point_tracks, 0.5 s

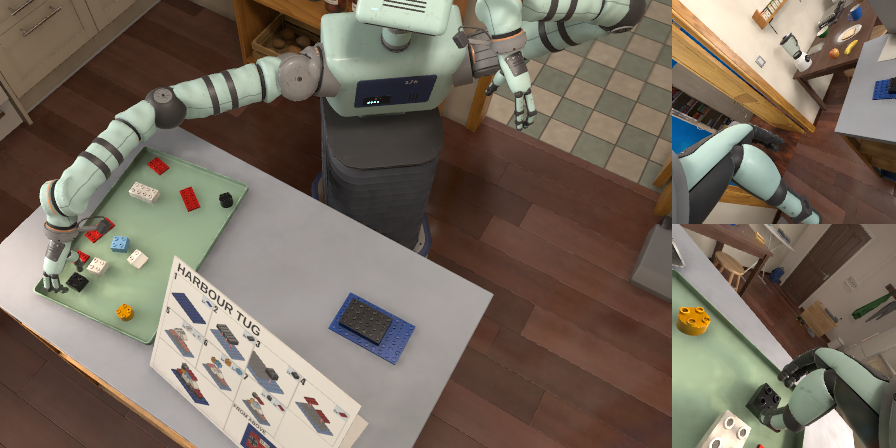R -570 116 1276, 0 51 86, -47 76 -45, 40, tips 13 13 105, 18 65 105, 3 66 105. L 327 -224 1144, 0 51 86, -52 -73 44, 81, tips 13 10 103, 18 -89 104, 3 -90 105. Base. Camera 1199, 0 -51 -86
0: (46.9, 251.0, 1.173)
1: (79.4, 266.0, 1.290)
2: (60.8, 288.4, 1.263)
3: (0.013, 0.013, 0.105)
4: (0.018, 0.065, 0.105)
5: (0.003, 0.066, 0.105)
10: (521.3, 60.5, 1.041)
11: (487.8, 90.5, 1.166)
12: (521.3, 124.3, 1.122)
13: (0.013, 0.010, 0.103)
14: (0.018, -0.089, 0.104)
15: (0.003, -0.090, 0.105)
base: (0.000, 0.000, 0.000)

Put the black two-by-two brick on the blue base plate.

0: (52.0, 255.0, 1.190)
1: (83.2, 269.9, 1.306)
2: (64.7, 291.8, 1.279)
5: (0.004, 0.066, 0.105)
10: (521.2, 60.4, 1.041)
11: (487.7, 90.4, 1.166)
12: (521.2, 124.3, 1.122)
